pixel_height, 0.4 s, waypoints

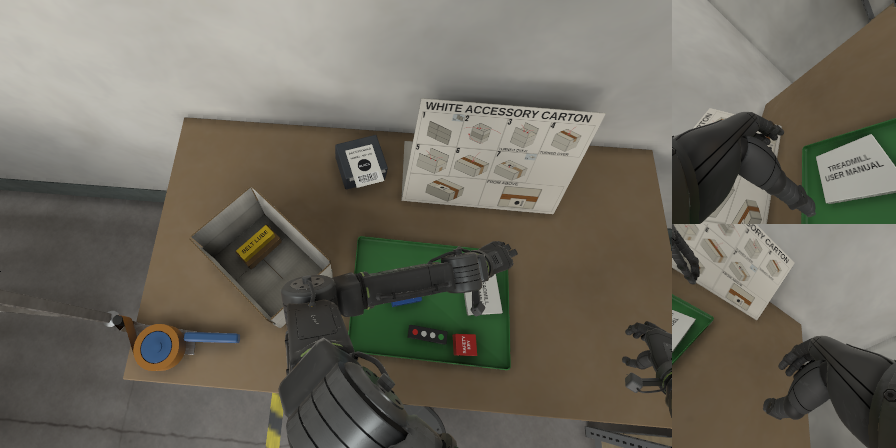R 575 834 30, 2 100 2, 39 -3 92, 41, tips 13 12 105, 18 67 105, 3 66 105, -10 66 103, -23 68 92. L 349 916 207, 12 98 13, -92 16 -36, 81, tips 13 11 103, 17 -88 104, 3 -90 105, -11 -90 103, -23 -85 87. Base. Camera 1066, 0 95 32, 100 0 0

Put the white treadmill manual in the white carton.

R628343229501500500501t500500500i500500500m500500499r500500500l500500500 L491281088487537516500t500500500i500500500m500500500l499498498 B500500500
